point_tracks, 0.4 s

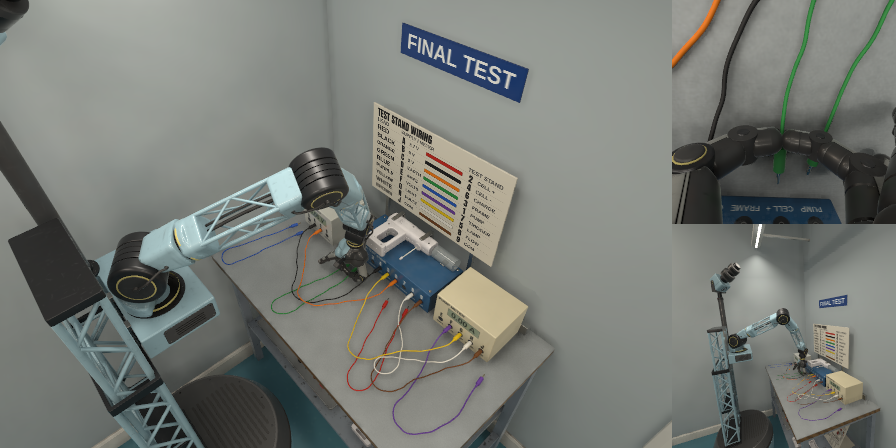R 48 186 1698, -9 69 72, -74 -53 41, 0, tips 0 -13 158, 30 112 167, 0 7 161, -30 109 169. Camera 1326, -4 -72 -69
0: (351.8, 252.5, 1.612)
1: (350.0, 274.9, 1.694)
2: (346.0, 271.8, 1.703)
3: (0.000, -0.013, 0.158)
4: (0.030, 0.112, 0.167)
5: (0.000, 0.007, 0.161)
6: (-0.030, 0.109, 0.169)

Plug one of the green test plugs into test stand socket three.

0: (351.1, 249.2, 1.578)
1: (352.5, 272.8, 1.658)
2: (348.6, 269.7, 1.668)
3: (0.000, -0.008, 0.155)
4: (0.030, 0.099, 0.175)
5: (0.000, -0.002, 0.155)
